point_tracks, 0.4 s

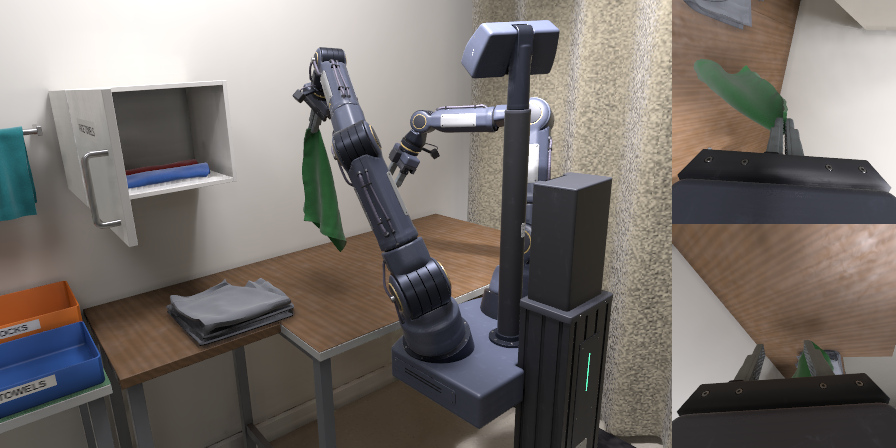R 172 -126 1635, -41 81 41, 26 54 -80, 56. L -65 -280 1488, -22 61 76, -59 -70 39, 3. Base. Camera 665, -6 -96 -28
0: (407.0, 150.6, 1.586)
1: (385.1, 177.8, 1.665)
2: (393.3, 189.2, 1.605)
10: (320.8, 93.0, 1.396)
11: (310.4, 123.8, 1.492)
12: (314.9, 128.7, 1.484)
base: (0.000, 0.000, 0.000)

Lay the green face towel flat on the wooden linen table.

0: (399.1, 152.6, 1.607)
1: (372.5, 178.7, 1.669)
2: (378.8, 187.2, 1.602)
10: (320.8, 93.0, 1.396)
11: (310.6, 124.0, 1.492)
12: (314.7, 128.5, 1.484)
